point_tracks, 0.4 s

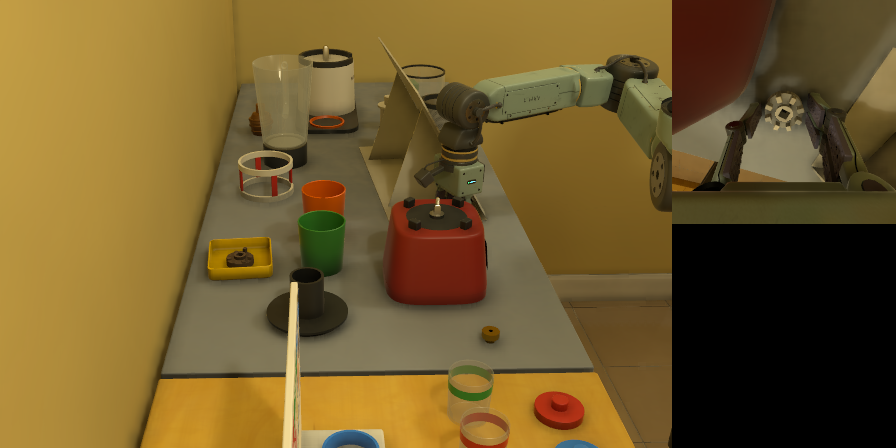R 217 18 1491, 0 89 45, -44 -40 80, 58. Base. Camera 700, 0 -90 -45
0: (457.0, 172.5, 1.437)
1: (464.7, 241.6, 1.460)
2: (441.3, 224.2, 1.522)
base: (0.000, 0.000, 0.000)

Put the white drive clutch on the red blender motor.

0: (457.1, 172.7, 1.437)
1: (461.0, 238.9, 1.470)
2: (444.8, 226.9, 1.513)
